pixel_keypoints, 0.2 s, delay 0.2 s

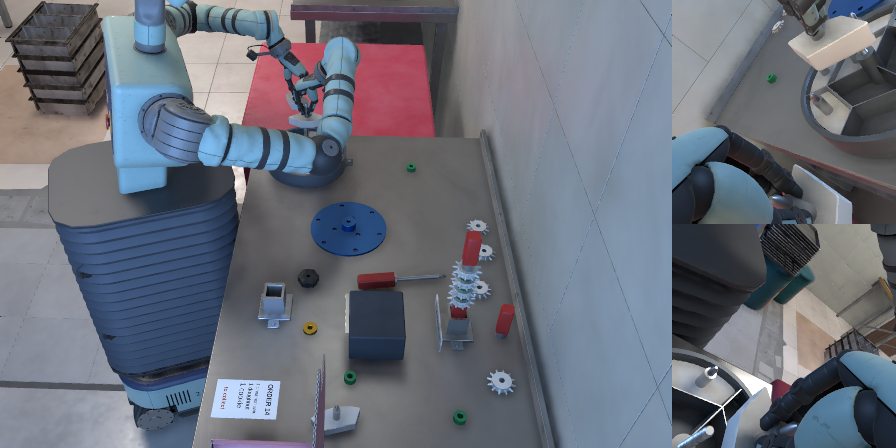R -78 -295 1664, 0 73 69, -90 -30 31, 5, tips 13 30 104, 18 45 106, 4 50 105. L -110 -370 1803, 0 72 70, -89 -32 33, 6, tips 13 -31 105, 17 -51 105, 3 -49 106. Base. Camera 1089, 0 -72 -69

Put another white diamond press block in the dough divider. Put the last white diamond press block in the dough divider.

R467287516472347516466345514t503511497i499493497m500494498 L458246499457301499463304500t500488496i500506498m500505498 B500500500
